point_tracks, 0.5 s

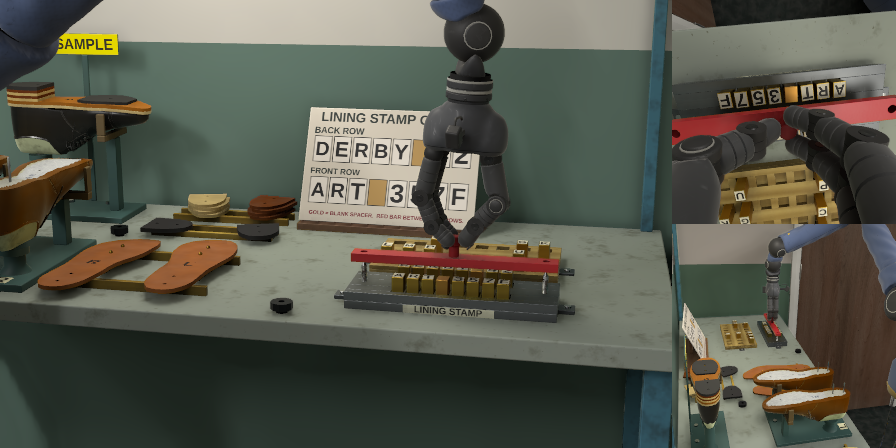R 162 10 1496, -5 96 26, -93 -15 35, 2, tips 0 -14 176, 15 9 177, -15 12 179. Base. Camera 1294, -1 -97 -25
0: (463.7, 142.4, 1.465)
1: (464.2, 231.9, 1.493)
2: (448.2, 229.4, 1.500)
3: (0.000, -0.014, 0.176)
4: (0.015, 0.009, 0.177)
5: (-0.015, 0.012, 0.179)
base: (0.000, 0.000, 0.000)

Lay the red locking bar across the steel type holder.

0: (463.0, 150.9, 1.468)
1: (462.8, 239.9, 1.496)
2: (448.4, 237.7, 1.503)
3: (0.000, -0.002, 0.171)
4: (0.015, 0.002, 0.174)
5: (-0.015, 0.000, 0.173)
